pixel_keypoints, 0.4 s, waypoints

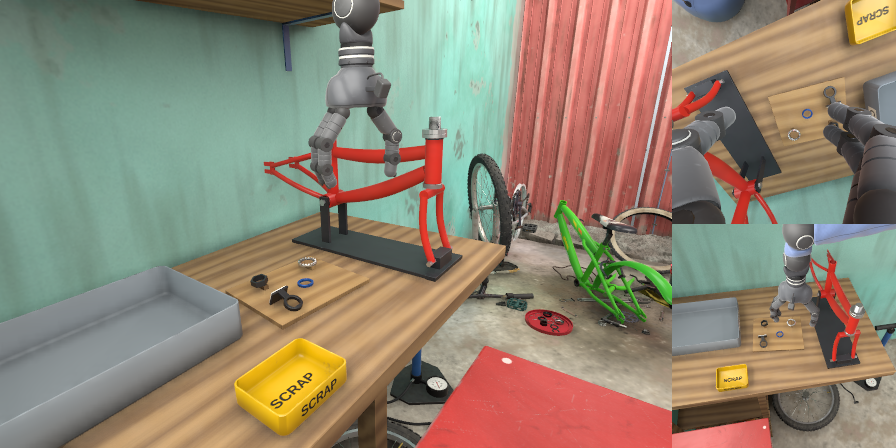R 40 -97 699, 3 95 32, -89 17 -41, 111, tips 0 -71 177, 15 62 178, -15 63 178. Base. Camera 1169, -4 -95 -32

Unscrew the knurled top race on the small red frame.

R554229500579335474528339526t500514500i500481500m500481500 B500500500
